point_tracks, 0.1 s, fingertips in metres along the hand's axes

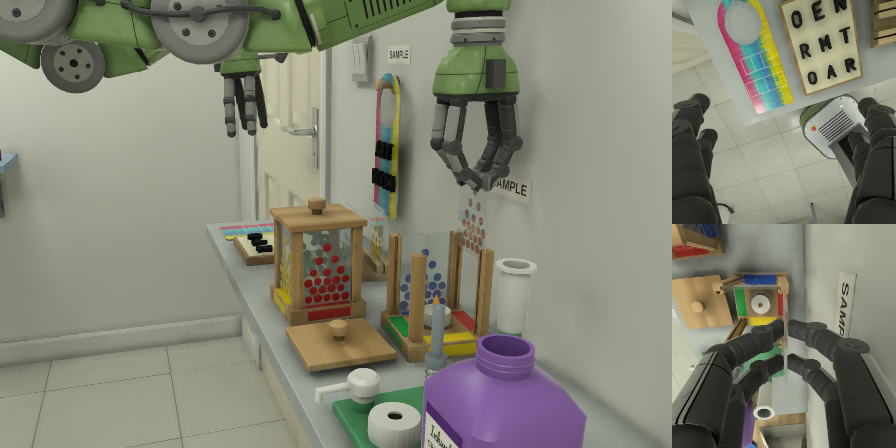R 163 -57 726, 3 97 26, 97 -9 24, 0, tips 18 -4 147, 18 9 146, -18 7 147, -18 -6 146. L -165 -186 1157, 9 97 24, -3 24 -97, 126, tips 18 74 147, 18 -74 147, -18 -74 147, -18 74 147. Camera 333, 1 -97 -25
0: (475.7, 71.0, 0.695)
1: (464.8, 175.9, 0.723)
2: (480.2, 174.7, 0.728)
3 thumb: (0.018, -0.004, 0.147)
4 index: (0.018, 0.009, 0.146)
5 middle: (-0.018, 0.007, 0.147)
6 ring: (-0.018, -0.006, 0.146)
10: (239.2, 59.3, 1.129)
11: (240.5, 128.1, 1.086)
12: (253.5, 121.7, 1.228)
13 thumb: (0.018, 0.074, 0.147)
14 index: (0.018, -0.074, 0.147)
15 middle: (-0.018, -0.074, 0.147)
16 ring: (-0.018, 0.074, 0.147)

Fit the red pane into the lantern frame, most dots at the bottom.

0: (474.8, 97.5, 0.702)
1: (464.1, 200.2, 0.731)
2: (479.3, 198.8, 0.736)
3 thumb: (0.018, 0.012, 0.138)
4 index: (0.018, -0.015, 0.132)
5 middle: (-0.018, -0.017, 0.133)
6 ring: (-0.018, 0.016, 0.134)
10: (239.3, 59.3, 1.129)
11: (240.7, 128.2, 1.086)
12: (253.6, 121.8, 1.228)
